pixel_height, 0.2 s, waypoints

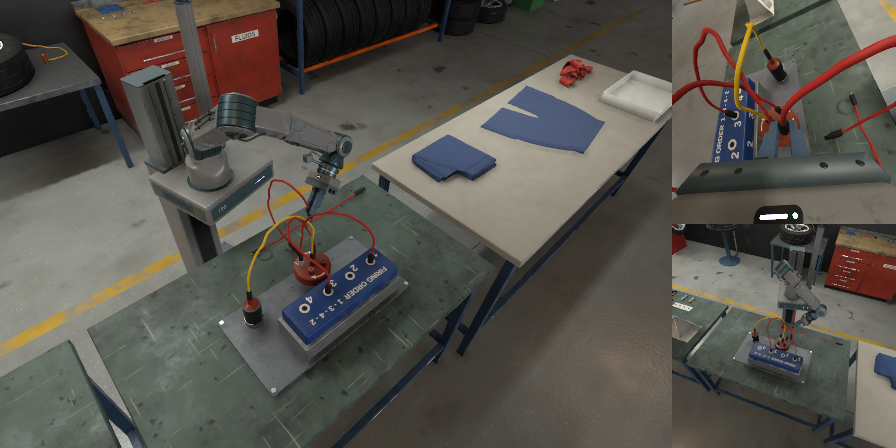R -49 860 901, -37 70 -61, -63 30 72, 14. Base. Camera 1117, 3 71 70, 100 -4 0

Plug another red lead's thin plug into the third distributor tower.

R320217235506485512486 B500500499
